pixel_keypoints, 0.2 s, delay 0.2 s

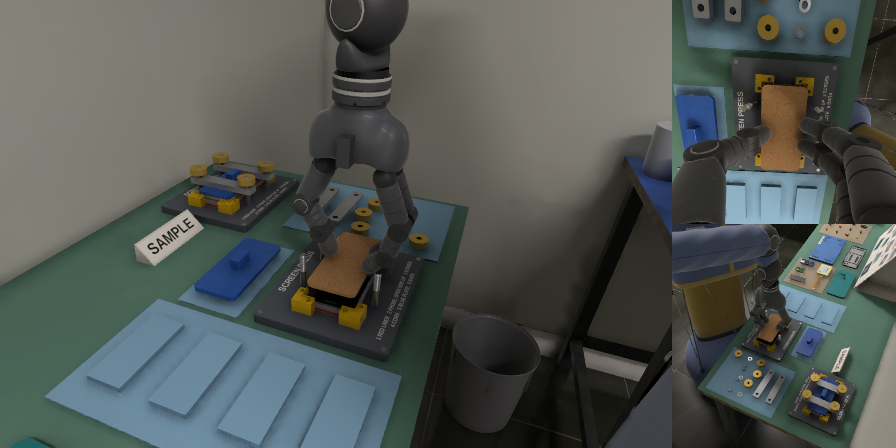R 19 28 534, -4 87 49, 93 21 -30, 36, tips 0 -29 176, 15 29 178, -15 29 178. Camera 1157, 4 -87 -50

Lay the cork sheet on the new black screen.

R520404506499534502530545511t500512496i500491497m500490497
